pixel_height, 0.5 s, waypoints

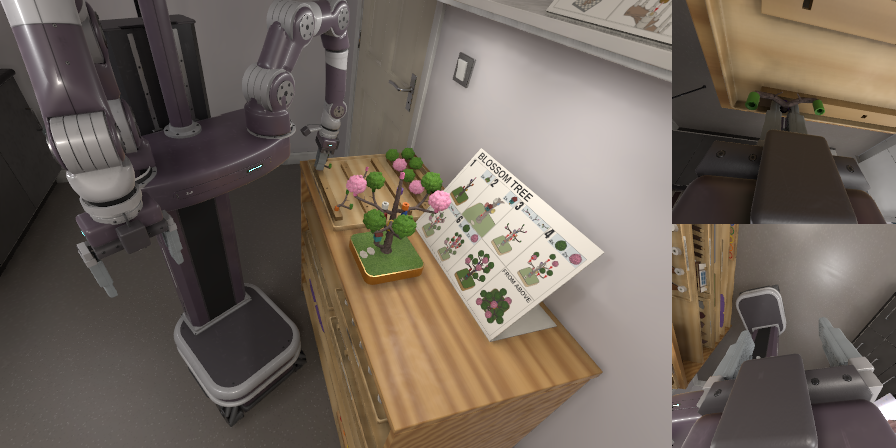R -283 432 375, 0 100 0, -71 0 -70, 94. L -21 661 1114, -20 98 -5, 25 1 -97, 13. Base. Camera 701, 4 65 76, 100 -6 0

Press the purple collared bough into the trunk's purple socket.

R143269268500500500500 L318158066501500496487
